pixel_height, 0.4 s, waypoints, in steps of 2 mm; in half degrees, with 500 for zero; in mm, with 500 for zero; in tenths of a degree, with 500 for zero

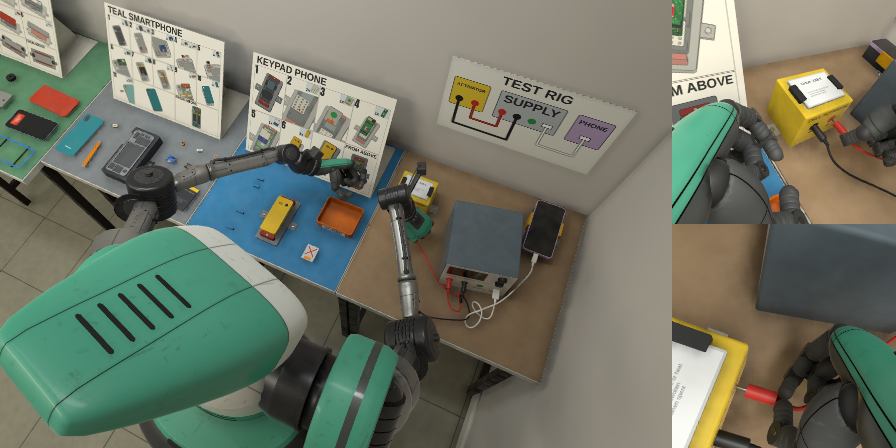R 163 1151 576, -15 90 41, 80 35 -49, 0, tips 17 36 107, 19 51 108, 6 45 63, -10 42 56, -22 42 51. L 17 1079 627, 50 65 -57, -67 -12 -73, 13, tips 17 -27 107, 17 -67 108, 6 -43 73, -10 -40 66, -22 -39 59. Base. Camera 1988, -3 89 45, 100 4 0

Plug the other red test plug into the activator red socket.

R412216419500500500500t502506497i501493496m500499501r500500500l501499501 L356193455500500500501t500500500i500500499m500500500r500500499l500500500 B500500500
